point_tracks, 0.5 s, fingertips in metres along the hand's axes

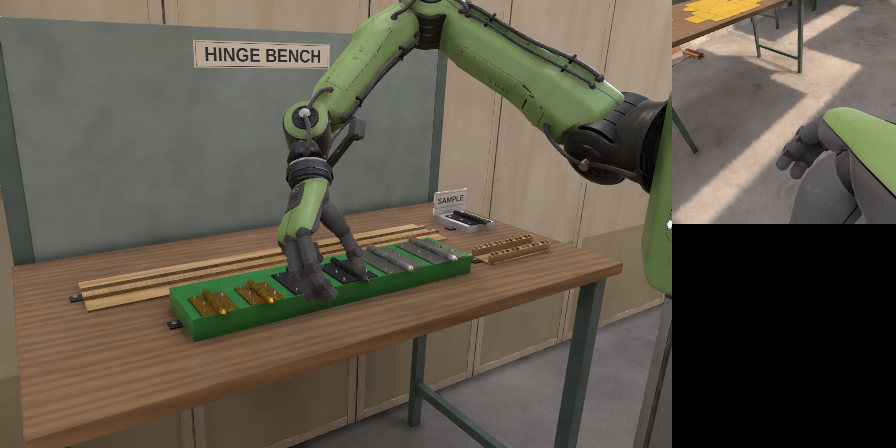R 8 70 694, 50 86 6, -57 38 -73, 60, tips 15 9 124, 24 84 125, 6 85 125, -10 40 66. Base. Camera 431, 2 -96 -29
0: (293.9, 197.2, 0.687)
1: (357.6, 263.5, 0.723)
2: (322.5, 291.8, 0.664)
3 thumb: (0.015, 0.009, 0.124)
4 index: (0.024, 0.084, 0.125)
5 middle: (0.006, 0.085, 0.125)
6 ring: (-0.010, 0.040, 0.066)
base: (0.000, 0.000, 0.000)

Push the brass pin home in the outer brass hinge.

done
